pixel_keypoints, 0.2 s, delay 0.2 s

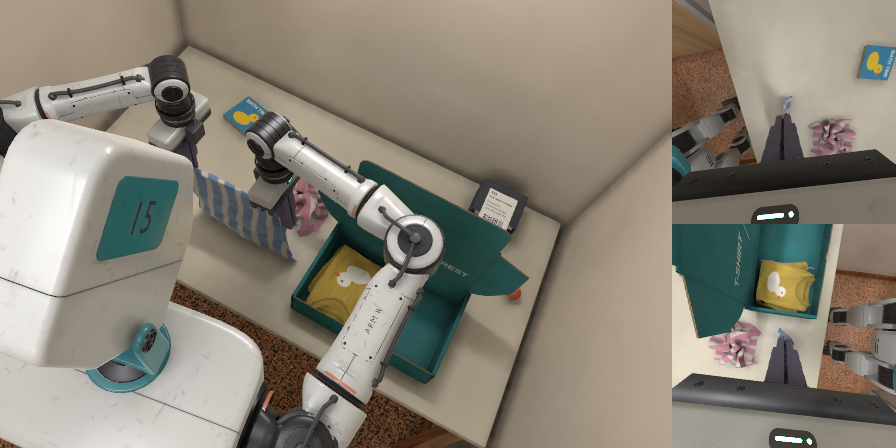R -97 -7 1080, 5 53 84, -48 75 -45, 3. L -309 -124 1113, -11 46 88, 48 -75 46, 3. Base. Camera 1179, 11 -47 -88

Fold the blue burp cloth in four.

R431478501443521499438530501 L333393500346436501338450498 B500500500
